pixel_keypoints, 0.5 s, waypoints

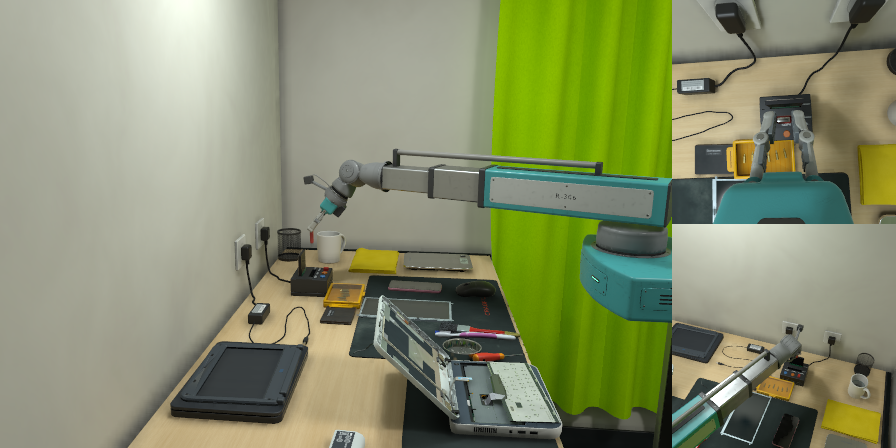R -67 7 1818, -60 75 26, 14 -22 97, 17. Camera 602, 0 -97 -22

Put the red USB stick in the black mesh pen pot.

R475442593461494601464493590
